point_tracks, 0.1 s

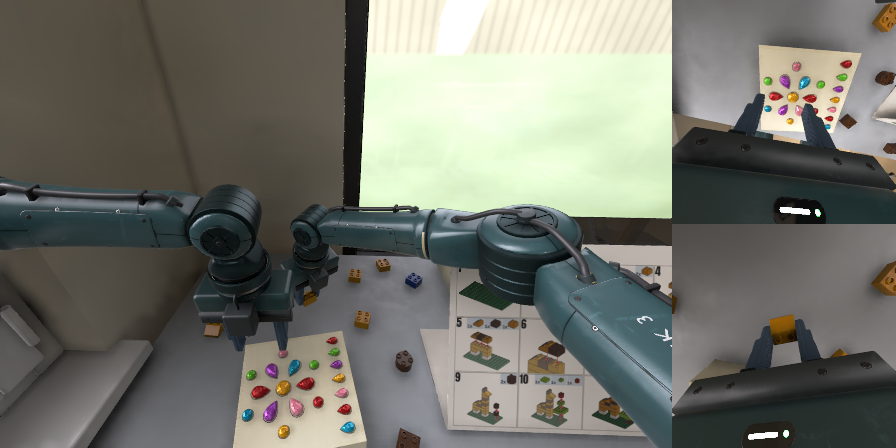R -64 158 609, -12 74 66, 81 -31 49, 31. L -109 169 397, 1 82 57, 100 -2 1, 52. Base. Camera 1253, 0 -86 -52
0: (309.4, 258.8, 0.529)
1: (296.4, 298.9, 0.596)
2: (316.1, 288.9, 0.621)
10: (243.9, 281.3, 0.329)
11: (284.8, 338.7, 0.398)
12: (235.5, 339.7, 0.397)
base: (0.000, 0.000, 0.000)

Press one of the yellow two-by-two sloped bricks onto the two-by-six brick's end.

0: (321.6, 233.5, 0.525)
1: (313.0, 274.3, 0.599)
2: (321.0, 270.6, 0.609)
10: (257.8, 265.4, 0.386)
11: (291.4, 311.9, 0.464)
12: (248.6, 314.2, 0.460)
